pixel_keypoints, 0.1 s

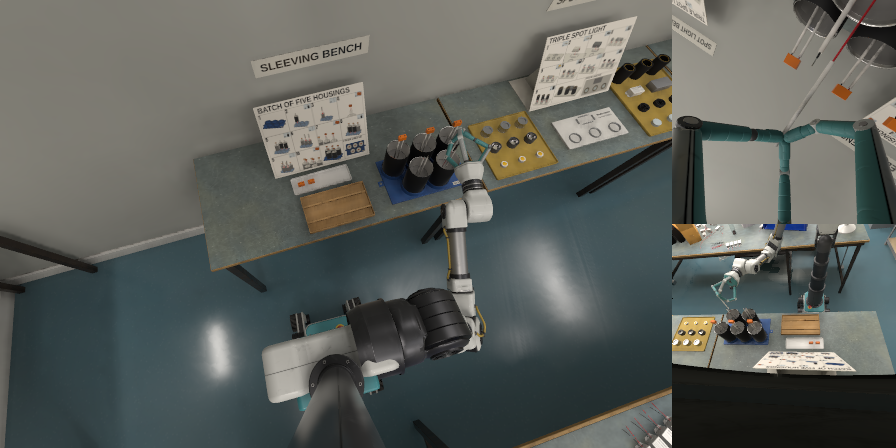R 410 -322 1020, -5 -96 29, -100 5 0, 0, tips 0 -7 166, 5 4 167, -5 4 168. Base. Camera 1158, 0 -36 -93

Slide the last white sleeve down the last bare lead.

R625410530623362529614362529t500502499i496497497m503497498 B500500500
